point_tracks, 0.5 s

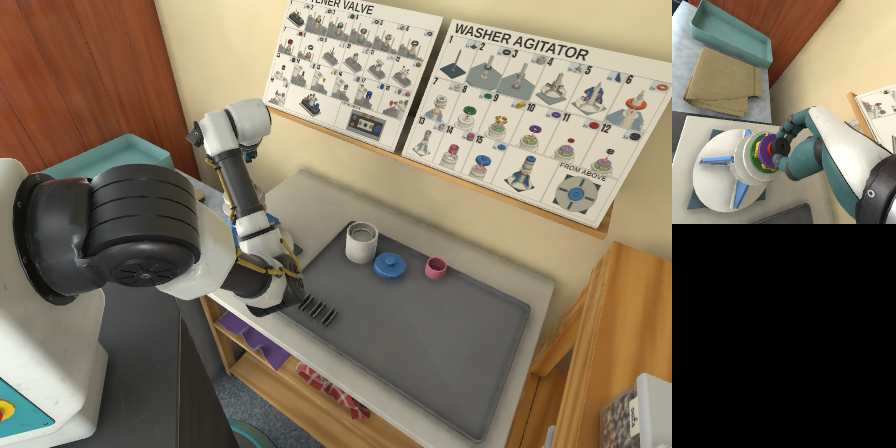R -233 -117 901, -4 73 69, -45 -63 64, 23, tips 15 30 123, 25 68 125, 7 68 125, -10 40 59, -21 40 53. Base. Camera 820, 3 -73 -68
0: (231.3, 130.1, 0.819)
1: (241.2, 179.6, 0.887)
2: (236.2, 170.0, 0.914)
3: (0.015, 0.030, 0.123)
4: (0.025, 0.068, 0.125)
5: (0.007, 0.068, 0.125)
6: (-0.010, 0.040, 0.059)
7: (-0.021, 0.040, 0.053)
base: (0.000, 0.000, 0.000)

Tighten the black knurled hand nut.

0: (230.4, 129.6, 0.819)
1: (234.7, 177.5, 0.891)
2: (241.3, 171.4, 0.910)
3: (0.018, 0.054, 0.114)
4: (0.022, 0.053, 0.121)
5: (0.006, 0.054, 0.120)
6: (-0.010, 0.042, 0.056)
7: (-0.021, 0.041, 0.051)
